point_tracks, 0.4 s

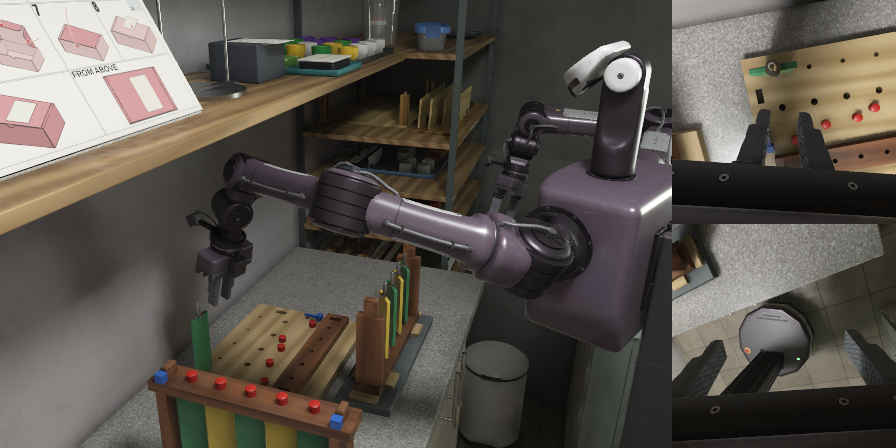R 437 -9 1635, -24 95 19, 59 -2 81, 110. L -238 147 1258, -21 84 50, 59 -30 75, 25. Base. Camera 828, 0 -93 -37
0: (512.5, 176.3, 1.612)
1: (489.8, 220.1, 1.583)
2: (508.0, 219.5, 1.688)
10: (225.5, 246.6, 1.198)
11: (226.5, 290.7, 1.274)
12: (210.6, 299.1, 1.241)
base: (0.000, 0.000, 0.000)

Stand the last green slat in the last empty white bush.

0: (512.5, 176.2, 1.613)
1: (489.7, 220.0, 1.583)
2: (508.0, 219.5, 1.688)
10: (201.9, 245.4, 1.214)
11: (205.7, 288.7, 1.292)
12: (188.2, 296.4, 1.260)
